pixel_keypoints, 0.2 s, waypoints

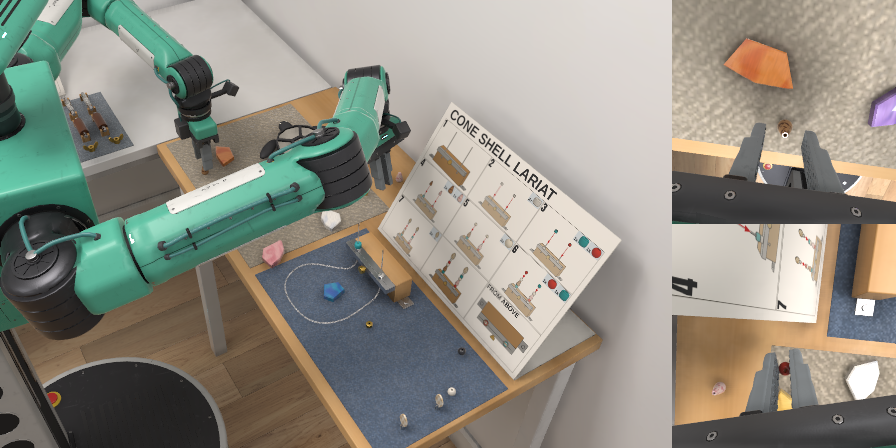R 96 -87 1432, 19 82 54, -69 50 -52, 12. L -290 -143 1551, 0 72 70, 50 60 -62, 36. Base. Camera 1025, 1 -72 -70

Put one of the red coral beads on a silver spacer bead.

R531357481545431482539439485 L360334500374413499362390501 B500500500
